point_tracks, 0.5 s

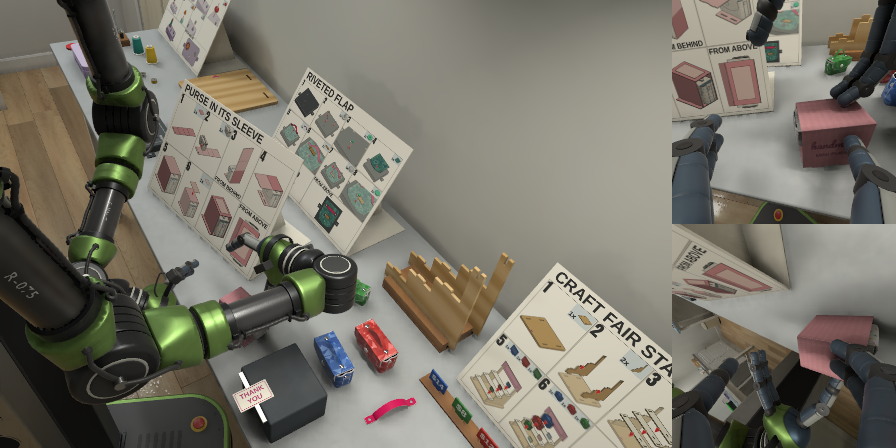R -176 98 958, -65 29 71, 41 91 0, 100, tips 0 -59 146, 12 58 147, -12 58 147. L -250 141 972, 56 -6 82, 62 69 -38, 126, tips 0 75 145, 12 -74 147, -12 -74 147. Base. Camera 1725, 9 -72 -69
0: (279.0, 258.2, 0.874)
1: (231.2, 245.2, 0.958)
2: (256.8, 301.4, 0.958)
3: (0.000, -0.059, 0.146)
4: (0.012, 0.058, 0.147)
5: (-0.012, 0.058, 0.147)
10: (155.5, 306.6, 0.873)
11: (228.2, 322.8, 0.945)
12: (189.2, 267.7, 1.000)
13: (0.000, 0.075, 0.145)
14: (0.012, -0.074, 0.147)
15: (-0.012, -0.074, 0.147)
base: (0.000, 0.000, 0.000)

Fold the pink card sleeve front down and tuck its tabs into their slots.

0: (278.4, 260.6, 0.876)
1: (229.8, 245.1, 0.960)
2: (256.2, 304.7, 0.960)
3: (0.000, -0.059, 0.145)
4: (0.012, 0.073, 0.144)
10: (157.5, 304.2, 0.873)
11: (230.1, 320.1, 0.945)
12: (190.5, 265.4, 1.000)
13: (0.000, 0.072, 0.146)
